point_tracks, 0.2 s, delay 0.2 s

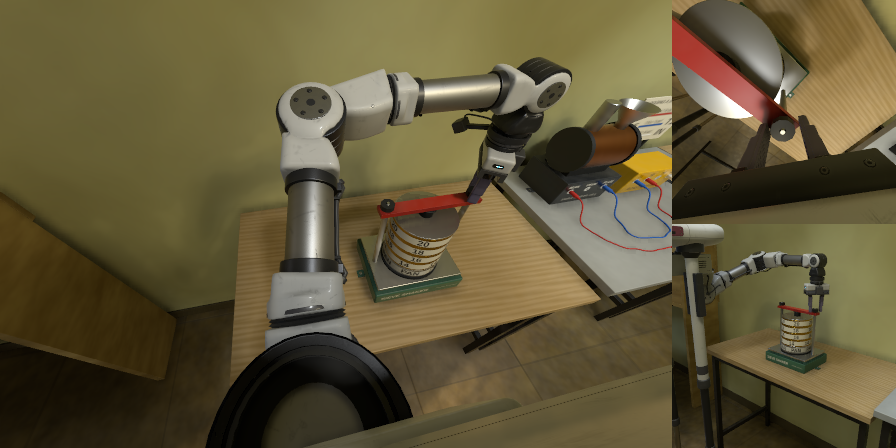R 318 -76 556, 0 64 77, 39 -71 59, 40. Base. Camera 676, 0 -64 -77
0: (500.8, 143.3, 0.464)
1: (472.6, 198.5, 0.538)
2: (474.1, 182.0, 0.574)
base: (0.000, 0.000, 0.000)

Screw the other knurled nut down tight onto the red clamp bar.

0: (500.5, 143.4, 0.463)
1: (484.8, 197.9, 0.539)
2: (462.8, 182.7, 0.572)
